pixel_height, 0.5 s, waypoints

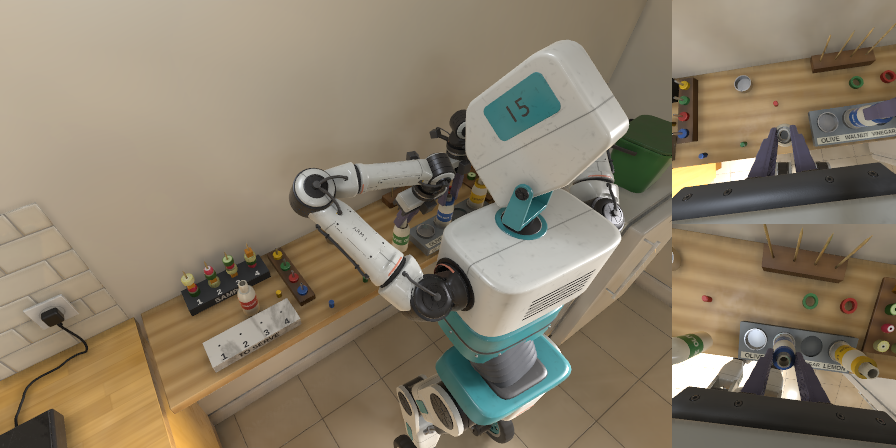R 313 812 902, 0 100 0, 85 0 53, 39. L 156 782 781, -20 93 32, 84 0 54, 22. Base. Camera 921, -3 71 70, 100 4 0

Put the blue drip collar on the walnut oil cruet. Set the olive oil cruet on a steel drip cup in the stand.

R447199103501499500517 L402219140500499499478 B500500500
